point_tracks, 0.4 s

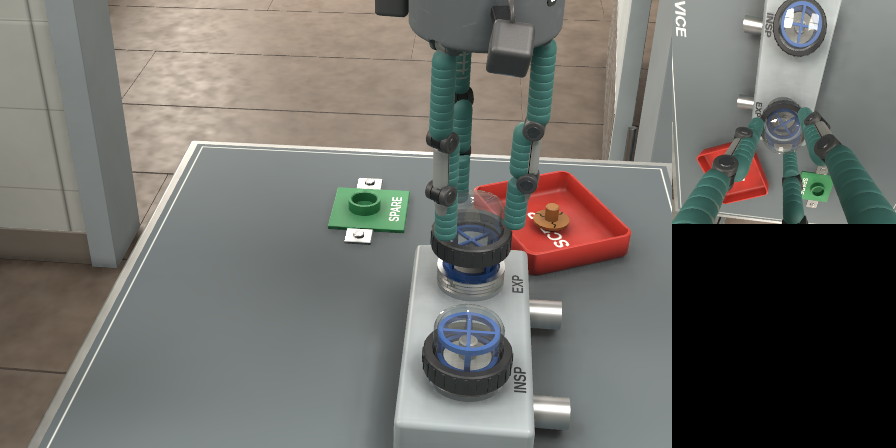R 100 -14 743, 2 84 54, -71 39 -58, 45. Camera 505, -2 -84 -54
0: (482.0, 49.8, 0.678)
1: (499.7, 186.8, 0.762)
2: (443.3, 220.5, 0.724)

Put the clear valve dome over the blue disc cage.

0: (481.9, 55.2, 0.681)
1: (496.2, 193.3, 0.762)
2: (447.1, 222.8, 0.729)
